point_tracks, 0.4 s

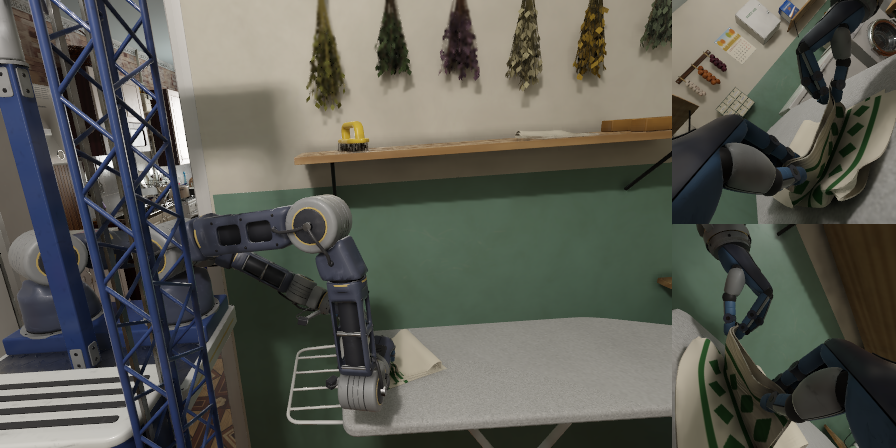R 113 325 884, 29 55 78, 22 -83 51, 0, tips 12 30 105, 16 42 105, 4 42 107, -10 38 103. L 74 302 987, 53 85 0, -75 47 47, 0, tips 13 -33 105, 17 -44 106, 3 -40 105, -10 -38 102. Camera 1470, -7 -97 -24
0: (370.9, 341.7, 0.790)
1: (380.7, 360.5, 0.879)
2: (381.9, 352.1, 0.889)
3: (0.012, 0.030, 0.105)
4: (0.016, 0.042, 0.105)
5: (0.004, 0.042, 0.107)
6: (-0.010, 0.038, 0.103)
10: (338.9, 296.5, 0.987)
11: (359.3, 335.2, 0.991)
12: (365.1, 332.8, 0.982)
13: (0.013, -0.033, 0.105)
14: (0.017, -0.044, 0.106)
15: (0.003, -0.040, 0.105)
16: (-0.010, -0.038, 0.102)

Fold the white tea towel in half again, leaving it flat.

0: (366.2, 345.7, 0.787)
1: (376.2, 364.1, 0.876)
2: (377.5, 355.7, 0.886)
3: (0.015, 0.048, 0.098)
4: (0.016, 0.031, 0.102)
5: (0.004, 0.036, 0.103)
10: (337.8, 304.7, 0.986)
11: (358.3, 343.3, 0.991)
12: (364.0, 341.0, 0.981)
13: (0.014, -0.050, 0.098)
14: (0.017, -0.032, 0.102)
15: (0.003, -0.036, 0.103)
